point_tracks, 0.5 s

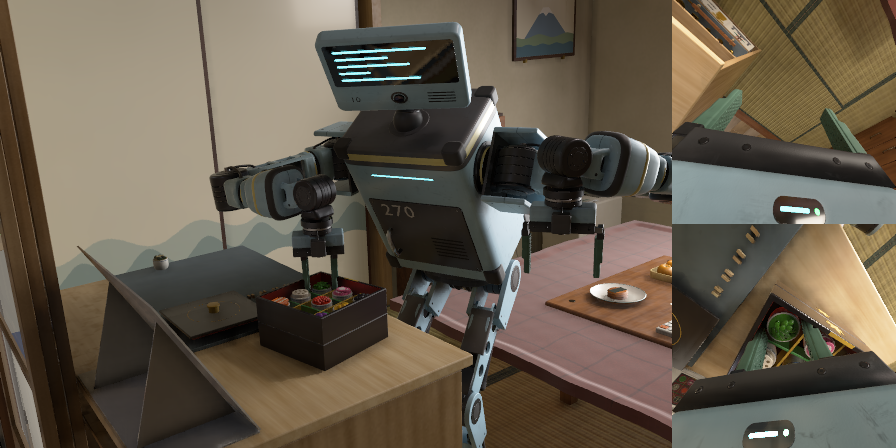R -33 133 1480, 6 96 27, 100 -6 1, 49. L 416 81 1230, 6 96 26, 92 4 -38, 110. Base. Camera 613, -6 -96 -26
0: (316.5, 231.2, 1.448)
1: (304.6, 284.0, 1.480)
2: (335.5, 282.0, 1.481)
10: (562.0, 203.8, 1.200)
11: (598.2, 269.4, 1.206)
12: (524.0, 264.7, 1.255)
base: (0.000, 0.000, 0.000)

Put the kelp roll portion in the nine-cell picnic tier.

0: (313.7, 210.1, 1.438)
1: (299.6, 263.9, 1.470)
2: (335.2, 261.6, 1.470)
10: (562.0, 203.8, 1.199)
11: (598.3, 269.4, 1.205)
12: (524.0, 264.7, 1.255)
